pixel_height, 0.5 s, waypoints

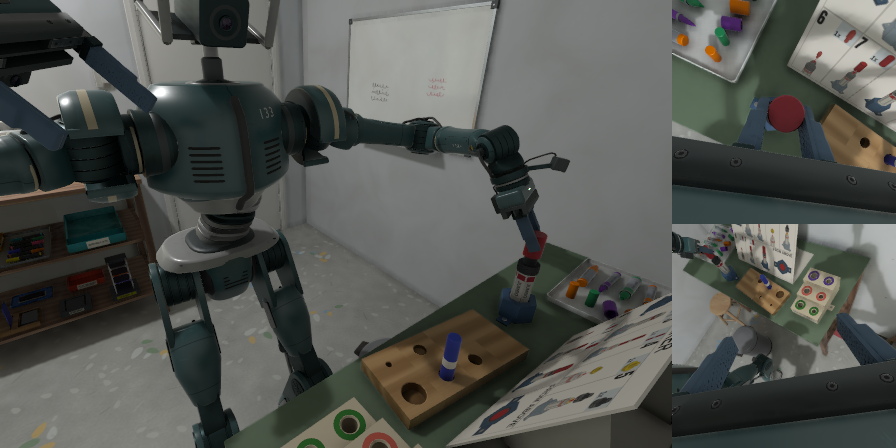R -222 46 338, 74 68 -4, -17 13 -98, 110. L 405 315 600, 42 85 -32, -61 0 -80, 32. Base. Camera 496, 1 43 90, 100 -2 0

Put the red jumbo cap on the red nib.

R101112449 L530255147500500500488
